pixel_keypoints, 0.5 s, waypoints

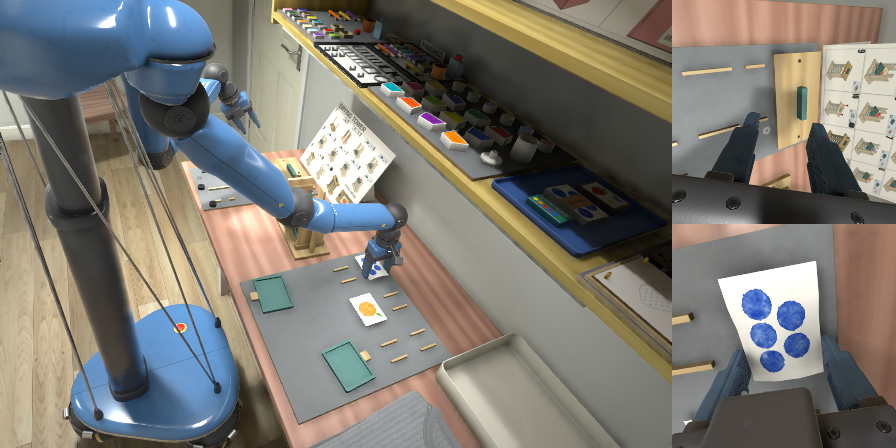R 126 146 1312, -17 75 64, 88 -18 44, 70. L -306 -348 1493, 33 54 77, 92 -39 -11, 46. Base. Camera 954, 17 -75 -64

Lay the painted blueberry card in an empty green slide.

R542519478522567480544558477 B500500500
